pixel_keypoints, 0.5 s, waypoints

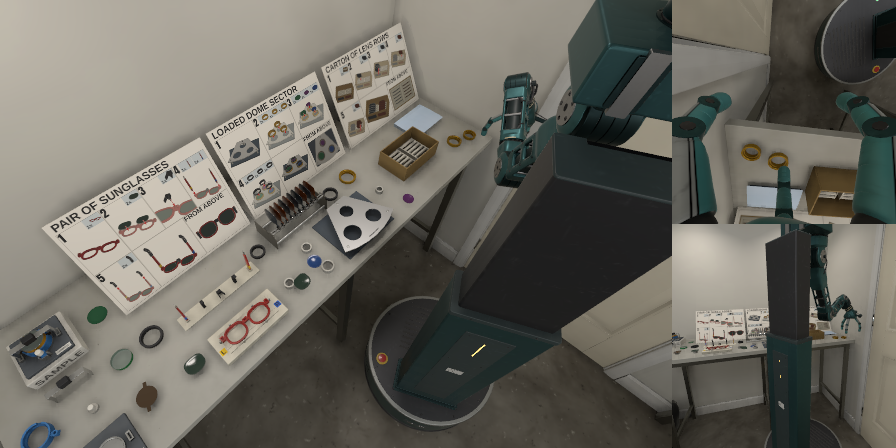R 574 -280 1250, -2 57 82, -91 32 -25, 134, tips 0 -75 153, 65 37 153, -65 37 153. Base. Camera 965, 2 -57 -82

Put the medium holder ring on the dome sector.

R678309480676347482650365482t500513500i483490500m517490500 B500500500
